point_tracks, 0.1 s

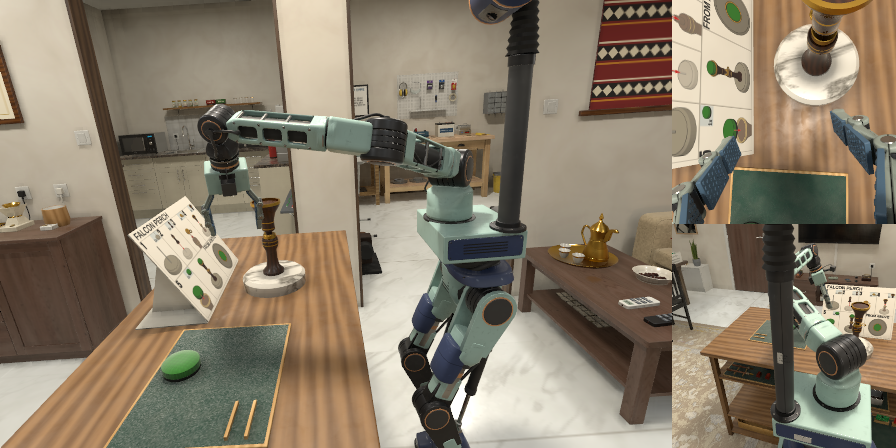R -261 5 950, -4 77 64, 96 -15 25, 103. Camera 525, -6 -95 -30
0: (228.3, 186.3, 0.873)
1: (210.3, 228.5, 0.935)
2: (258.8, 221.1, 0.965)

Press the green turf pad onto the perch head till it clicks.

0: (227.4, 196.2, 0.850)
1: (205.3, 238.8, 0.904)
2: (254.4, 229.0, 0.952)
